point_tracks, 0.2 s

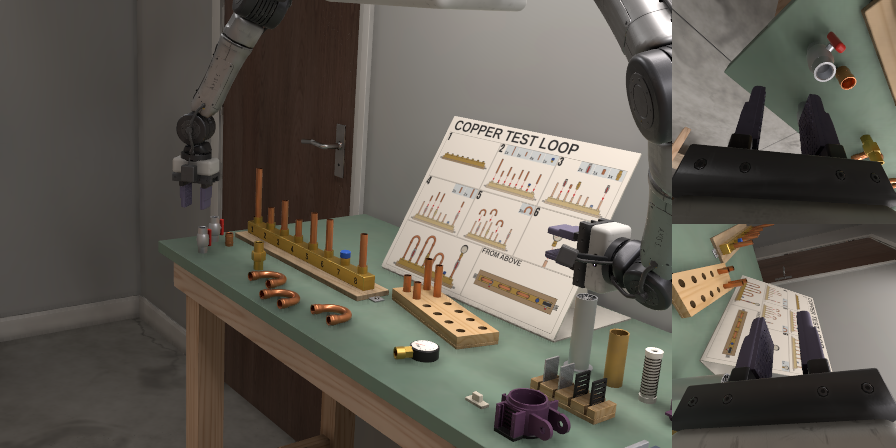R 338 28 1310, -57 -23 79, 4 -97 -25, 27. L -323 -51 2011, -5 96 27, 96 12 -25, 36. Base. Camera 586, 5 -96 -26
0: (626.3, 263.1, 1.215)
1: (558.1, 256.3, 1.315)
2: (561.5, 226.5, 1.304)
10: (195.2, 149.6, 1.979)
11: (206.1, 202.2, 2.004)
12: (183.8, 199.5, 2.018)
base: (0.000, 0.000, 0.000)

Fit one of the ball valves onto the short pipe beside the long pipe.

0: (626.3, 263.0, 1.215)
1: (558.1, 256.2, 1.316)
2: (561.5, 226.5, 1.304)
10: (201.7, 148.1, 1.984)
11: (213.5, 199.9, 2.015)
12: (189.4, 198.7, 2.016)
